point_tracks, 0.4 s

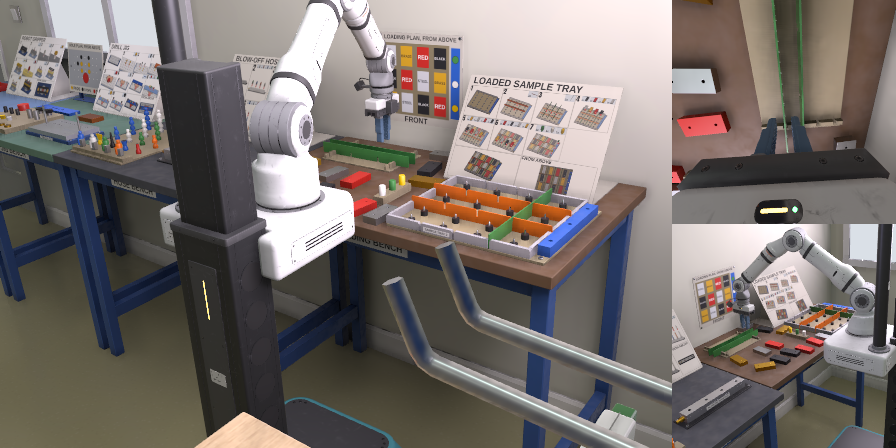R 141 -260 2055, 6 92 40, 63 -34 69, 20. Base. Camera 673, -6 -92 -40
0: (380.9, 95.8, 2.007)
1: (378.4, 137.5, 2.041)
2: (386.3, 134.0, 2.069)
base: (0.000, 0.000, 0.000)

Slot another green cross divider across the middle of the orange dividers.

0: (362.6, 102.0, 2.058)
1: (360.4, 142.5, 2.091)
2: (368.4, 139.1, 2.119)
